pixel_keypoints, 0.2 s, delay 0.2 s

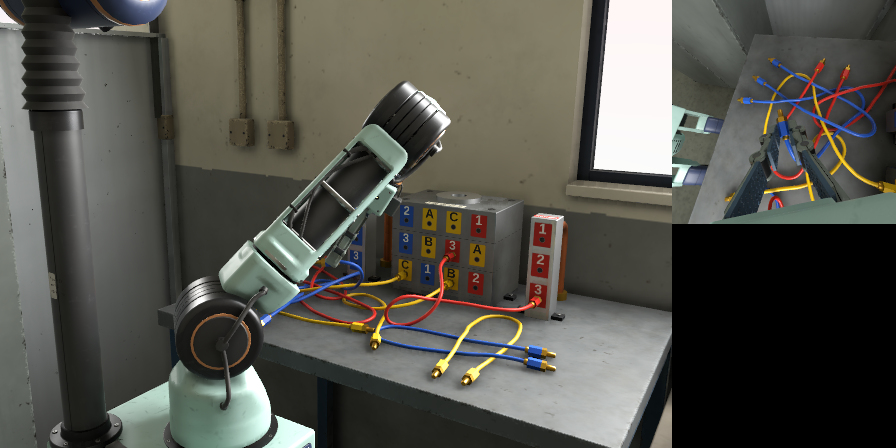R 1 61 1277, -52 81 27, 15 -22 96, 17. Base. Camera 474, 0 -97 -23

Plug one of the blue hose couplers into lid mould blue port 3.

R538470498507541519511538505 B500500500
